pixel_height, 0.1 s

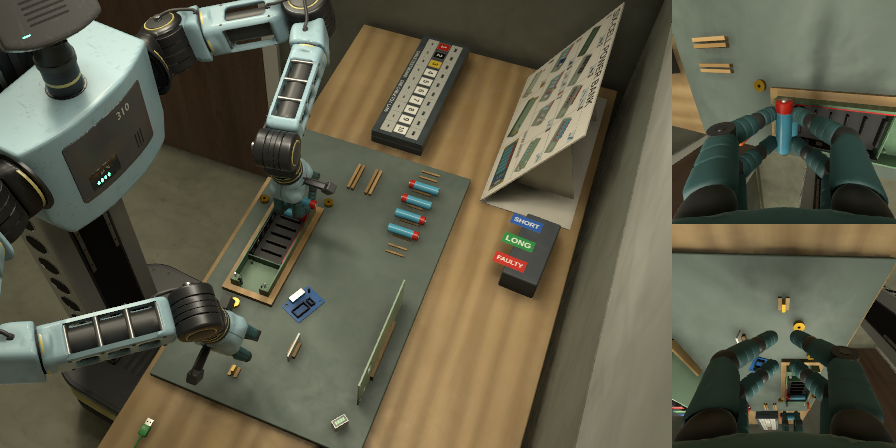R -176 1095 574, 11 95 29, -93 -1 36, 12, tips 19 -14 131, 19 14 131, -19 14 131, -19 -14 131. L -71 1104 890, 13 95 28, -37 31 -87, 12, tips 19 14 130, 19 -14 130, -19 -14 130, -19 14 130. Base. Camera 1199, 0 80 60, 100 0 0

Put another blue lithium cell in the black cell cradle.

R232340104500500500499t500500500i500500500m500500500r500500500 L285210073503500499489t500487494i500520490m500521490r500480490 B500500500
